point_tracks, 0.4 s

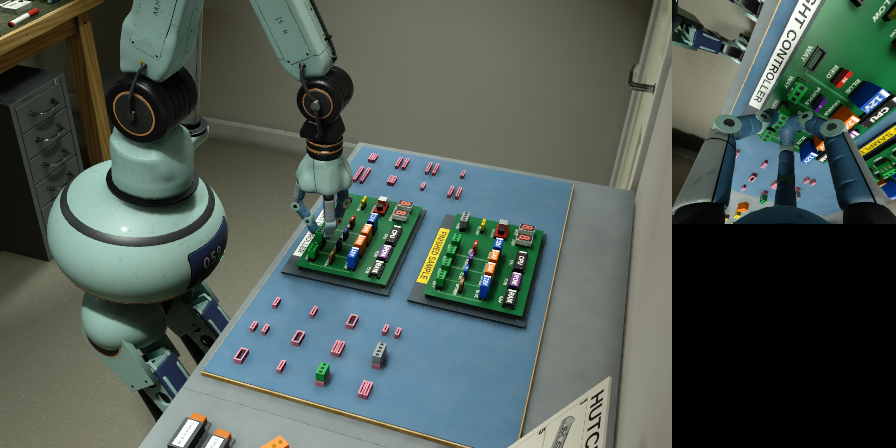R -22 8 1332, -2 83 55, 95 19 -25, 6, tips 0 -15 145, 5 8 143, -5 7 143. Base. Camera 1684, 1 -83 -56
0: (323.4, 167.3, 1.266)
1: (315.3, 226.4, 1.336)
2: (329.4, 229.2, 1.329)
3: (0.000, -0.015, 0.145)
4: (0.005, 0.008, 0.143)
5: (-0.005, 0.007, 0.143)
base: (0.000, 0.000, 0.000)

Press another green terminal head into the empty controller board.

0: (323.2, 172.9, 1.272)
1: (306.2, 229.3, 1.346)
2: (338.5, 236.1, 1.331)
3: (0.000, 0.020, 0.120)
4: (-0.027, -0.016, 0.107)
5: (0.028, -0.016, 0.106)
